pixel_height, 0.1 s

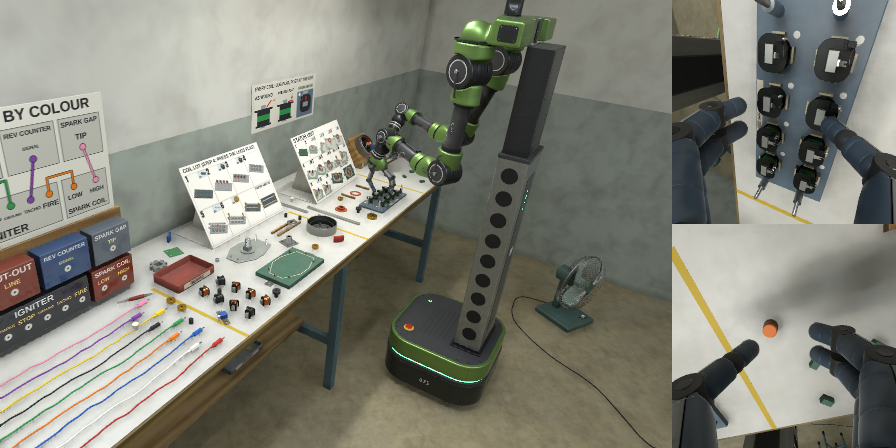R 341 821 2457, 0 100 0, 68 0 73, 44, tips 0 -31 145, 12 30 147, -12 31 147. L 282 846 2087, 30 94 -18, -81 34 47, 66, tips 0 42 145, 12 -41 147, -12 -40 146. Base. Camera 914, 4 45 89, 100 -9 0

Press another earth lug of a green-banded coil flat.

R388156093500500500499t500500500i500500500m500500500 L381189060500500500501t500500500i500500500m500500500 B500500500
